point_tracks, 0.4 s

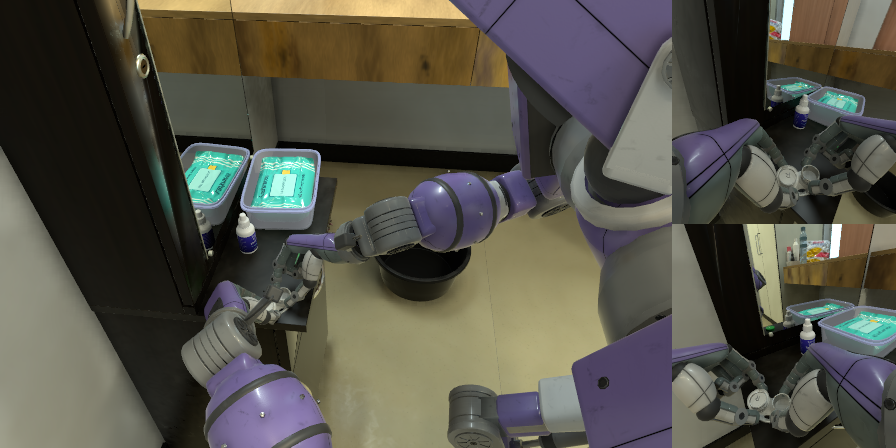R -85 110 831, -47 84 26, -63 -53 58, 11, tips 15 28 124, 15 64 125, 6 44 65, -10 42 57. L -113 132 812, 45 24 86, 74 45 -51, 15, tips 15 -26 124, 15 -67 126, 7 -44 66, -10 -42 59. Camera 661, -2 -73 -68
0: (316.3, 228.9, 0.800)
1: (287.9, 297.1, 0.822)
2: (277.0, 285.5, 0.840)
3: (0.015, 0.028, 0.124)
4: (0.015, 0.064, 0.125)
5: (0.006, 0.044, 0.065)
6: (-0.010, 0.042, 0.057)
10: (213.9, 298.3, 0.709)
11: (270.7, 312.4, 0.804)
12: (256.1, 300.8, 0.821)
13: (0.015, -0.026, 0.124)
14: (0.015, -0.067, 0.126)
15: (0.007, -0.044, 0.066)
16: (-0.010, -0.042, 0.059)

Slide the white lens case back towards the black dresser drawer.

0: (316.4, 228.8, 0.800)
1: (286.0, 294.9, 0.825)
2: (279.0, 287.5, 0.837)
3: (0.016, 0.045, 0.119)
4: (0.017, 0.048, 0.120)
5: (0.006, 0.045, 0.063)
6: (-0.010, 0.043, 0.056)
10: (217.8, 301.1, 0.705)
11: (268.3, 309.7, 0.808)
12: (259.0, 303.8, 0.817)
13: (0.016, -0.035, 0.122)
14: (0.016, -0.059, 0.124)
15: (0.007, -0.045, 0.064)
16: (-0.010, -0.042, 0.057)
